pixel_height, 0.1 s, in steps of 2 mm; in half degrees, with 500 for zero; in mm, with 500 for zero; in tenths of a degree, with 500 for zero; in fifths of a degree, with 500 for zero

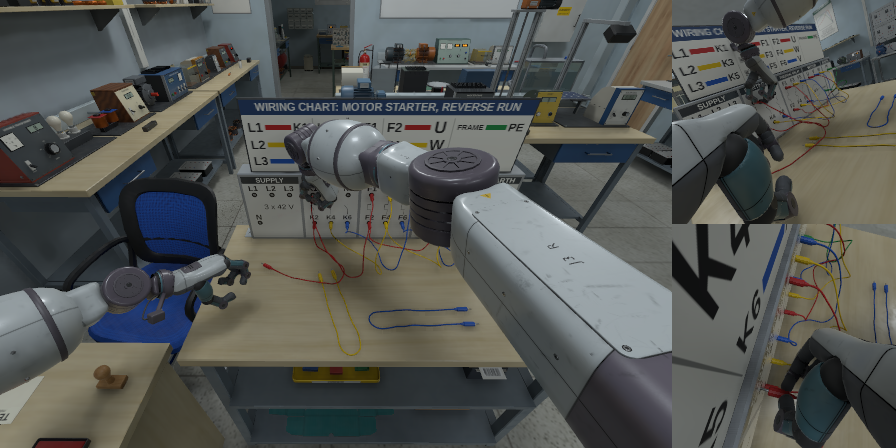R -81 530 789, -47 82 33, 84 53 -13, 0, tips 23 43 133, 27 68 136, 9 56 79. L -256 603 488, 45 87 19, -52 43 -74, 13, tips 24 -35 133, 26 -82 136, 9 -55 93. Base. Head 0 38. Camera 1521, 0 62 79, 100 0 0

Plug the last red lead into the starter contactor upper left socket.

R311201496500500500500t502509496i502490494m500500500 L238289459500500500499t500500500m500500499 B500500500
